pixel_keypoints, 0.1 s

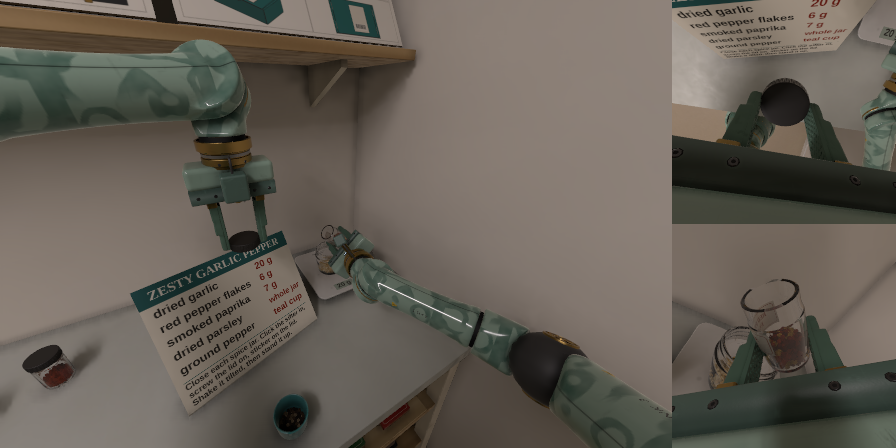R 1 38 688, -38 -40 83, 63 -77 -8, 42. L -147 21 391, 0 88 48, 89 -22 40, 46. Base. Camera 509, 0 -88 -48

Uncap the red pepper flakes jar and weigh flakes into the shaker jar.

R523539543500522540508499536 L392406499425511494389524505 B500500500
